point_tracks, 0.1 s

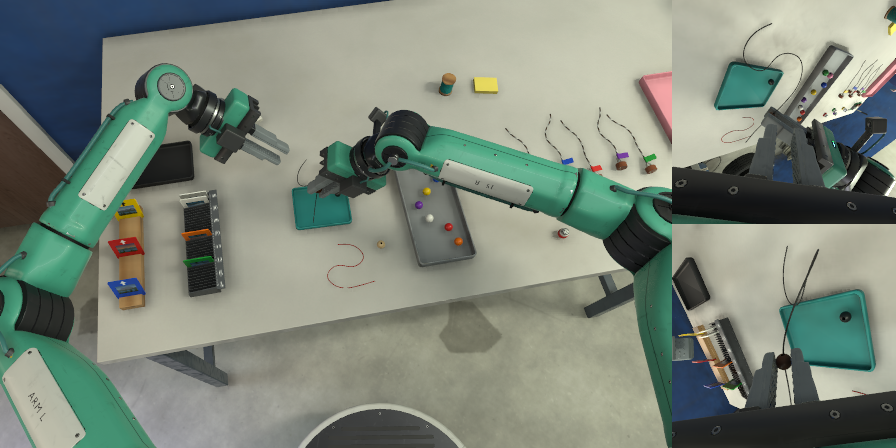R -31 -64 883, -63 30 71, 78 26 57, 15. L -101 -124 839, 75 36 55, 62 -65 -43, 16. Camera 863, 0 -40 -92
0: (362.0, 162.2, 0.798)
1: (310.3, 185.0, 0.873)
2: (325.6, 190.9, 0.893)
10: (215.2, 118.5, 0.773)
11: (282.7, 143.9, 0.832)
12: (270.8, 158.7, 0.847)

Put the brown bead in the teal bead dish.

0: (351.8, 161.5, 0.796)
1: (309.9, 188.2, 0.884)
2: (324.0, 192.1, 0.898)
10: (201.8, 110.6, 0.759)
11: (271.4, 137.0, 0.818)
12: (259.5, 152.3, 0.833)
